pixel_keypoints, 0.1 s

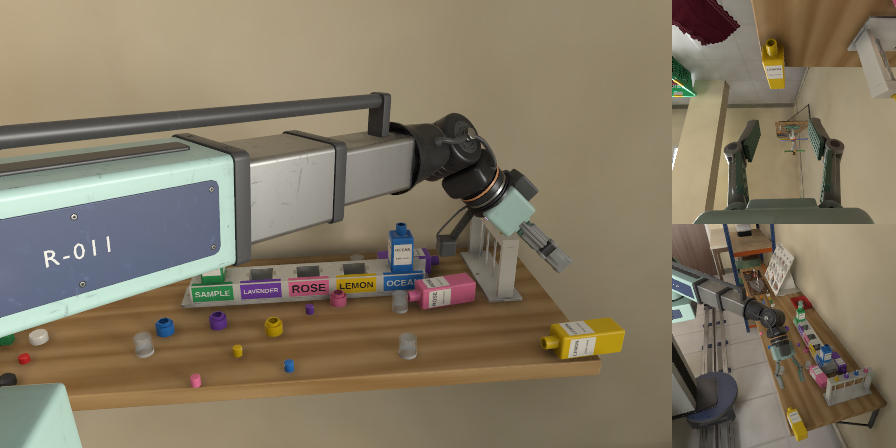R 300 37 793, 72 59 37, -14 -40 91, 62. Camera 530, -3 -91 -40

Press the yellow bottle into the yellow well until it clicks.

R667525513733618512704576511
